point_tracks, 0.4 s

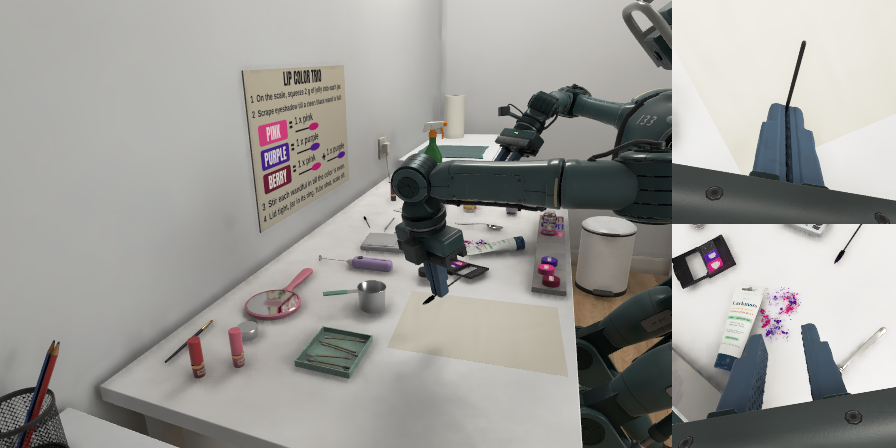R 422 -134 1201, -56 83 1, -39 -27 88, 28. L 178 109 794, 27 86 43, 56 23 -80, 2. Base. Camera 458, -5 -95 -32
0: (523.2, 133.1, 1.200)
1: (503.8, 173.1, 1.180)
2: (490.9, 169.9, 1.222)
10: (425.6, 226.7, 0.743)
11: (443.1, 288.8, 0.786)
12: (433.9, 284.5, 0.803)
base: (0.000, 0.000, 0.000)

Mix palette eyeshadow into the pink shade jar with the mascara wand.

0: (527.1, 132.4, 1.130)
1: (505.4, 173.1, 1.104)
2: (491.4, 169.9, 1.146)
10: (433.0, 195.2, 0.826)
11: (457.7, 246.0, 0.876)
12: (450.0, 243.1, 0.893)
